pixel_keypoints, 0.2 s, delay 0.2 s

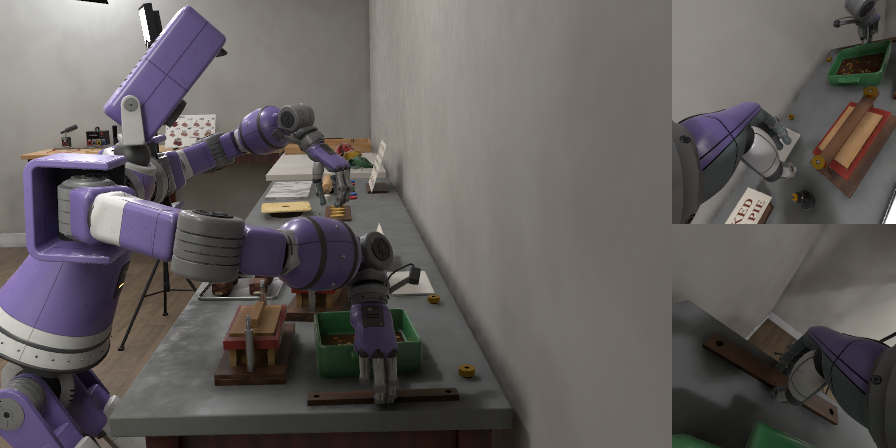R 74 264 1062, 3 98 20, 3 20 -98, 21, tips 15 24 125, 24 61 126, 6 61 125, -10 40 60. L -12 -56 1625, 2 98 20, -85 -9 52, 28, tips 15 -25 124, 24 -68 125, 6 -68 125, -10 -40 66. Base. Camera 490, -3 -98 -20

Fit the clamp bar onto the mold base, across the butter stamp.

R545582488542689481549698495t501514497i499494498m500495498r500502496 L493389500487463499502465501t500500500i500500500m500500500r500500500 B500500500
